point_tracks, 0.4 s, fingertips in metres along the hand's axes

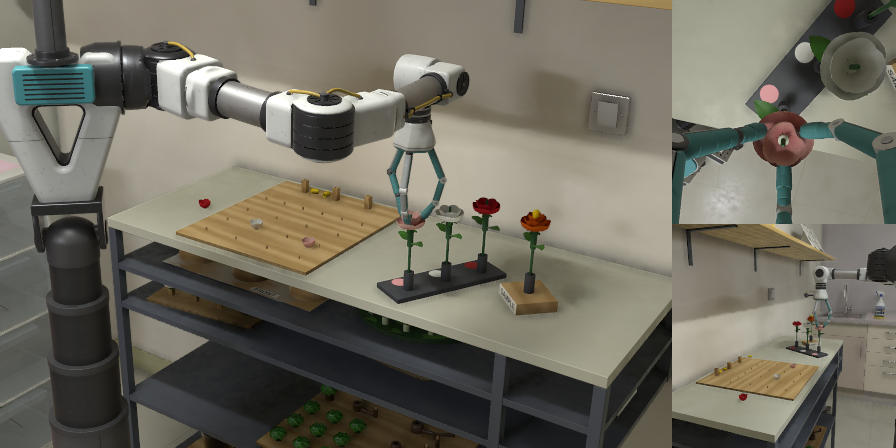R 155 -19 1978, -1 92 39, 63 31 -72, 37, tips 0 -25 200, 21 12 200, -22 13 199. Base. Camera 927, 1 -92 -39
0: (412.8, 158.3, 1.931)
1: (401.1, 209.6, 1.998)
2: (420.0, 217.8, 1.958)
3 thumb: (0.000, -0.025, 0.200)
4 index: (0.021, 0.012, 0.200)
5 middle: (-0.022, 0.013, 0.199)
base: (0.000, 0.000, 0.000)

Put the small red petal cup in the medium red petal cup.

0: (412.5, 157.5, 1.931)
1: (400.1, 208.5, 2.000)
2: (420.6, 217.5, 1.956)
3 thumb: (0.000, -0.028, 0.200)
4 index: (0.024, 0.014, 0.200)
5 middle: (-0.025, 0.014, 0.199)
